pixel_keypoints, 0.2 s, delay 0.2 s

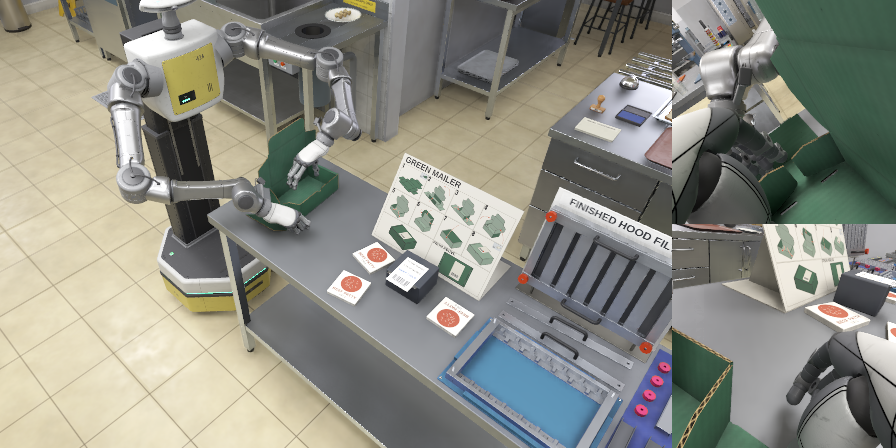R -135 7 1807, 25 42 87, 91 19 -35, 28, tips 15 20 122, 16 82 123, 7 47 80, -11 43 71. L -117 -164 1848, -16 74 65, 71 -37 60, 102, tips 9 9 133, 25 -108 136, 7 -110 135, -12 -111 132. Base. Camera 1245, -1 -73 -68

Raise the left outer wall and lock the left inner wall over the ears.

R449483505453502506467507504t499493503m500500500r500501501 L463398496473431498444448494t500501501i501496498m500498500r500498499 B500500500
